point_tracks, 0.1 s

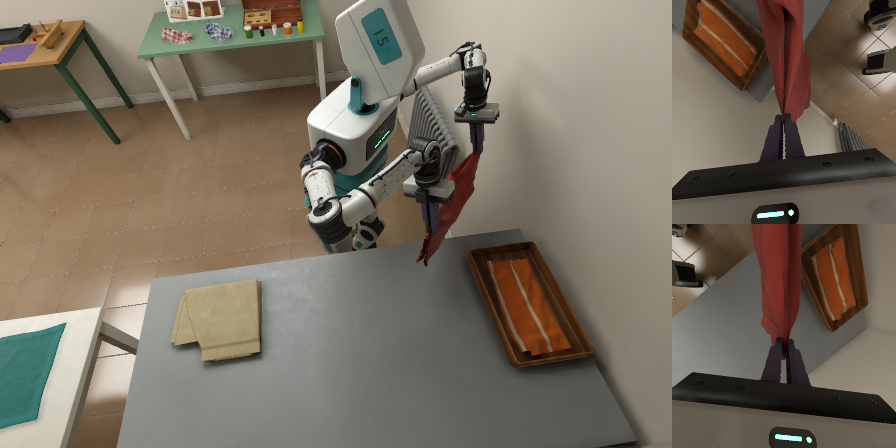R 286 15 968, 25 78 58, 75 23 -62, 9. L 502 -264 1152, 33 69 65, -75 -23 62, 5. Base. Camera 1143, -4 -57 -82
0: (428.0, 194.4, 0.898)
1: (426.8, 226.8, 0.977)
2: (435.8, 229.1, 0.959)
10: (475.4, 117.9, 1.074)
11: (473.4, 148.1, 1.159)
12: (480.7, 148.7, 1.144)
base: (0.000, 0.000, 0.000)

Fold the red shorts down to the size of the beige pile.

0: (427.6, 194.7, 0.897)
1: (427.2, 227.2, 0.974)
2: (434.9, 229.1, 0.959)
10: (475.5, 118.1, 1.073)
11: (473.3, 148.1, 1.159)
12: (480.9, 148.8, 1.143)
base: (-0.006, -0.001, 0.054)
